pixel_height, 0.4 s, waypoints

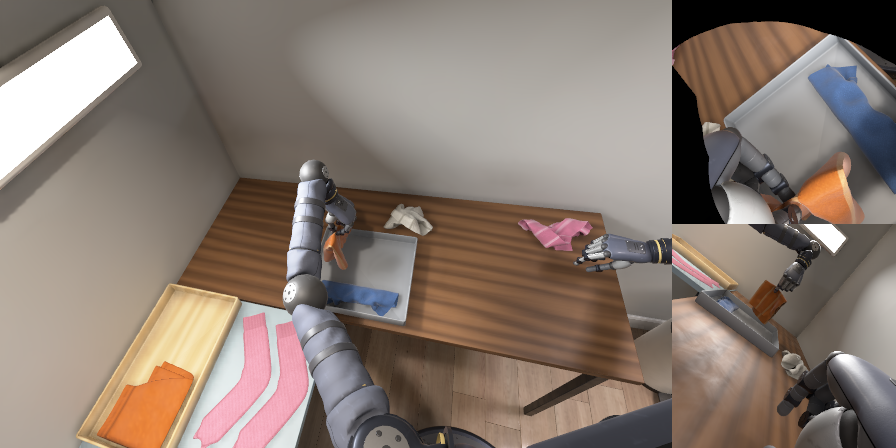R 575 879 472, -51 85 15, -82 -53 23, 17, tips 15 25 124, 15 69 126, 7 44 75, -10 40 66, -22 39 60. L -107 790 592, -33 94 8, -91 -34 22, 0, tips 16 -39 123, 17 -54 124, 7 -45 62, -10 -43 56, -22 -41 51. Base. Camera 972, -11 78 61, 99 14 0

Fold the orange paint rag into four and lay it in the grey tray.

R584265093500500500501t500500500i500500500m500500500r500500500l500500499 L328236151502501510500t503474488i505524487m500500500r500500500l501500500 B500500500
